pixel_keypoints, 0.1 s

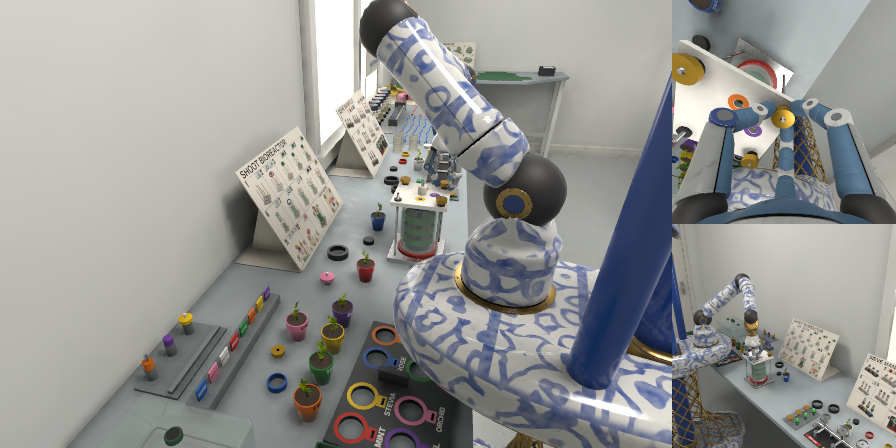R 285 -108 1031, 1 87 48, 95 13 -27, 21, tips 0 -19 146, 16 8 147, -14 13 146. Base. Camera 602, -2 -88 -48

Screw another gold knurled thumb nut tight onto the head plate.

R614370498603435501612440495t500510496i485494493m510487493 B500500500
